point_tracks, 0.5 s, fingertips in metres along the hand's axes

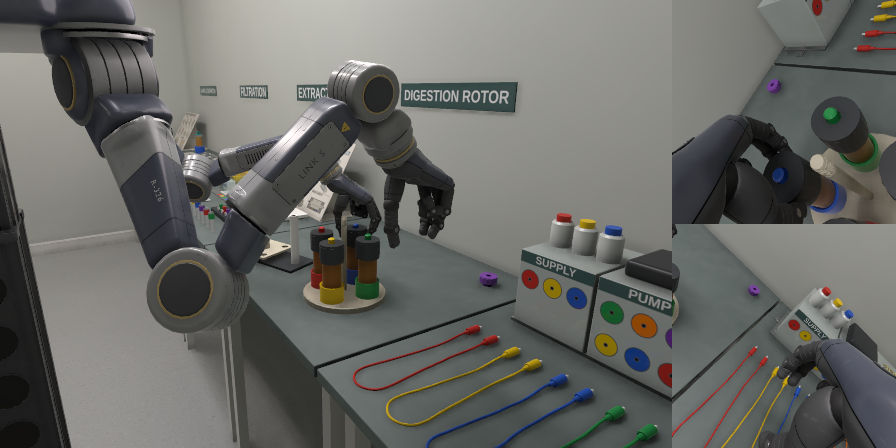R 114 14 688, 1 96 29, 78 -19 59, 57, tips 15 10 124, 24 83 125, 6 83 125, -10 40 66, -21 39 60. L 46 18 1077, 0 96 29, -100 0 2, 44, tips 15 -17 124, 24 -76 125, 6 -75 124, -9 -40 61, -21 -40 55. Base. Camera 1245, -1 -96 -29
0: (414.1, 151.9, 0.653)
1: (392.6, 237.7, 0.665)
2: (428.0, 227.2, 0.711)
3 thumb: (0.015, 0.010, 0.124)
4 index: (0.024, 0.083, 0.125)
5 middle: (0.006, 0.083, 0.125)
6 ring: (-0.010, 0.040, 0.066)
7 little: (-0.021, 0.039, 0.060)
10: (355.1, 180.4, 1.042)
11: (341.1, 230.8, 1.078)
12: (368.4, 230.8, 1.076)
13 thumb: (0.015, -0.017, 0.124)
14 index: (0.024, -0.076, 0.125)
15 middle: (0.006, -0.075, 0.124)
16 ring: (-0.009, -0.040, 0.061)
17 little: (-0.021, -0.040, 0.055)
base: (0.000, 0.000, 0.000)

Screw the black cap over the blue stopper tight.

0: (414.7, 152.2, 0.653)
1: (393.2, 238.0, 0.665)
2: (428.5, 227.6, 0.710)
3 thumb: (0.014, 0.011, 0.124)
10: (355.3, 182.5, 1.044)
11: (348.8, 229.9, 1.100)
12: (360.7, 235.7, 1.058)
13 thumb: (0.015, -0.025, 0.123)
14 index: (0.023, -0.071, 0.125)
15 middle: (0.006, -0.072, 0.125)
16 ring: (-0.010, -0.040, 0.058)
17 little: (-0.021, -0.041, 0.052)
